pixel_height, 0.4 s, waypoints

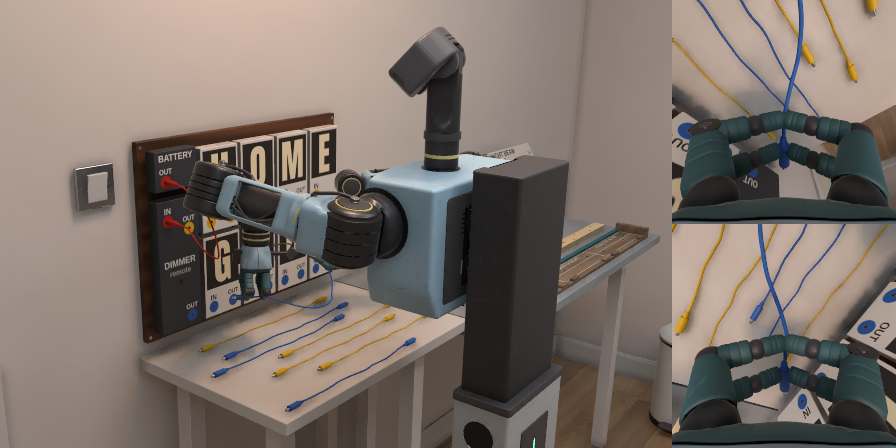R -11 626 1809, -22 97 -7, -98 -21 7, 0, tips 19 -4 107, 19 6 108, -19 10 107, -19 -9 107. L -172 631 1608, -4 100 -9, 24 -8 -97, 0, tips 19 4 107, 19 -5 107, -19 -10 106, -19 10 106. Base. Camera 741, 0 27 96, 100 -1 0

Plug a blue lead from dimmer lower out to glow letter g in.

R308275129499448520500t500513487i500479478m500480481r500520481 L246304118491553500500t500487488i500519480m500519482r500481482 B500500500
